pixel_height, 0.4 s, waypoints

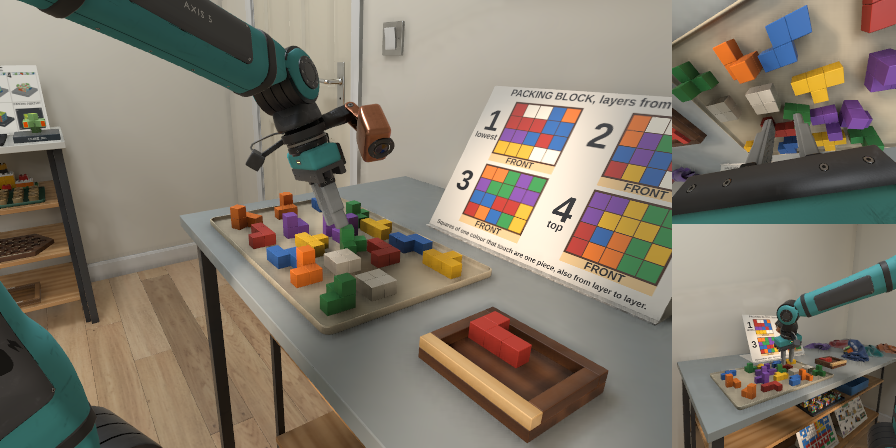R -2 247 681, 33 94 -5, -40 19 90, 28. Camera 321, 0 35 94, 100 0 0

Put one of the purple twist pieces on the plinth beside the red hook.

R305199077540509454500
